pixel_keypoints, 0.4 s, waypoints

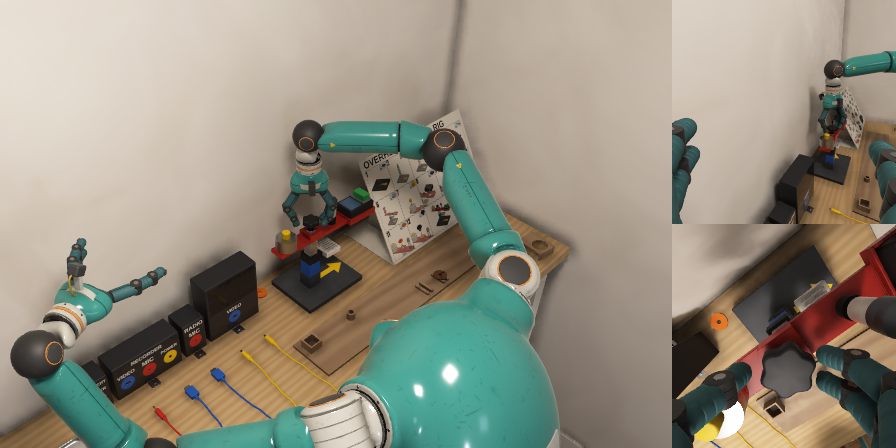R -63 -11 1734, -1 79 62, 98 -11 16, 49, tips 0 -34 146, 12 33 147, -12 33 147. L -376 66 1237, 27 -54 80, 95 27 -13, 126, tips 0 75 145, 12 -74 147, -12 -74 147. Base. Camera 1297, 2 -78 -62

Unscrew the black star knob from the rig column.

R473430500462481515485500486t500500500i500501500m500501500 L245620499322573499245538499 B500500500
